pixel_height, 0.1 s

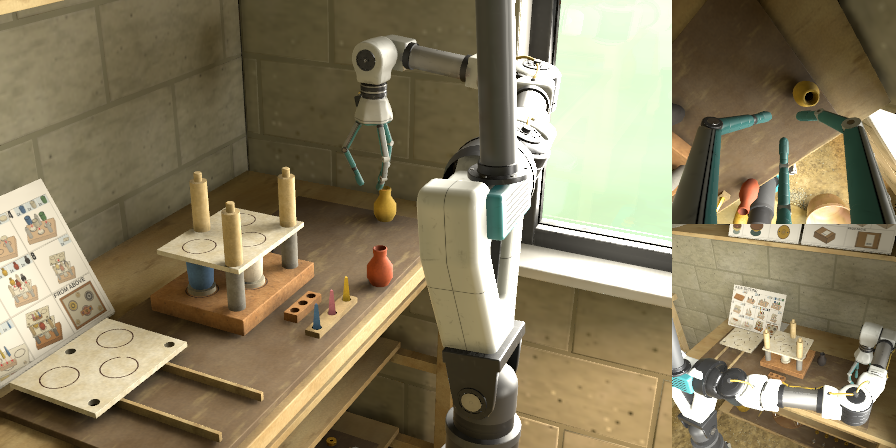R 76 753 1907, 0 100 -1, 99 0 -13, 44, tips 0 -28 200, 25 14 199, -24 14 199. Base. Camera 887, -1 41 91, 100 2 0

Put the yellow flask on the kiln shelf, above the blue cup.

R381176125501505501500t500500500i500500500m500500500 B500500500
